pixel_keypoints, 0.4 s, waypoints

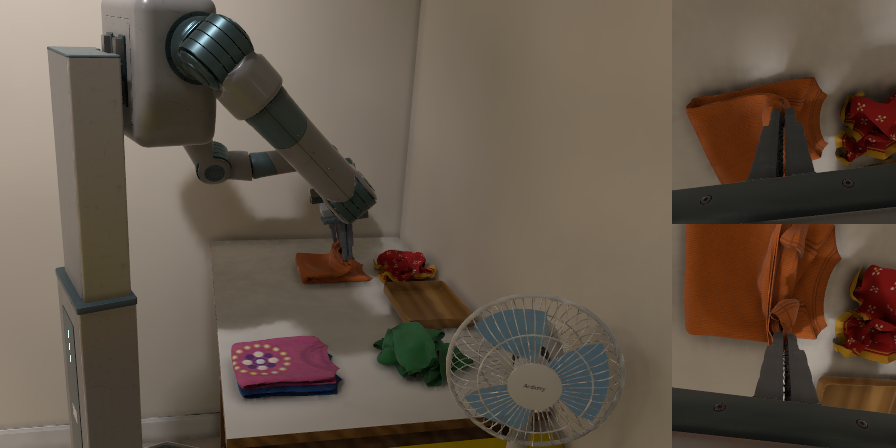R 33 89 1871, 8 90 43, 97 -16 16, 3. L 3 42 2005, 13 97 18, 97 -16 16, 4. Base. Camera 1539, 5 -95 -32

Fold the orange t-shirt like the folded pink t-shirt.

R514504508513559508518558507 L502476507508532507503533507 B500500500
